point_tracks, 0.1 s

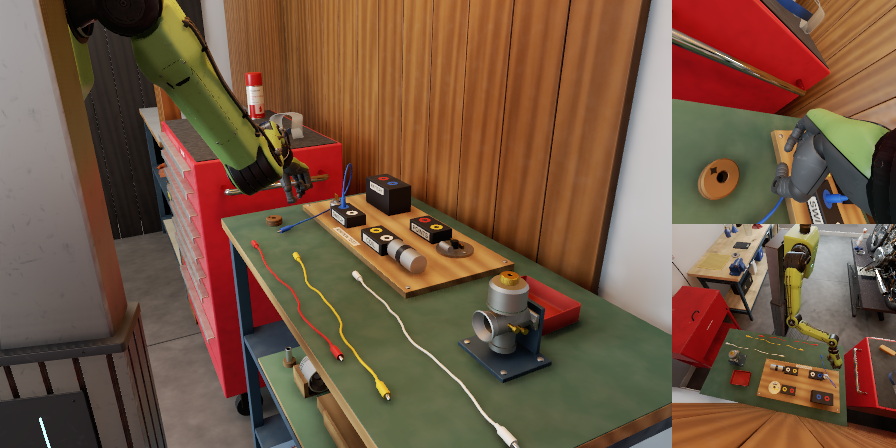R -100 -60 1389, 24 93 29, 32 -36 88, 10, tips 18 29 106, 18 65 107, 6 44 74, -10 41 66. Base. Camera 518, -3 -93 -38
0: (286.1, 157.9, 1.354)
1: (295.8, 202.5, 1.376)
2: (300.1, 198.9, 1.402)
3: (0.018, 0.029, 0.106)
4: (0.018, 0.065, 0.107)
5: (0.006, 0.044, 0.074)
6: (-0.010, 0.041, 0.066)
base: (0.000, 0.000, 0.000)

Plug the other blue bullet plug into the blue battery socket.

0: (290.7, 158.1, 1.353)
1: (296.0, 203.5, 1.372)
2: (301.8, 200.5, 1.397)
3: (0.017, 0.030, 0.106)
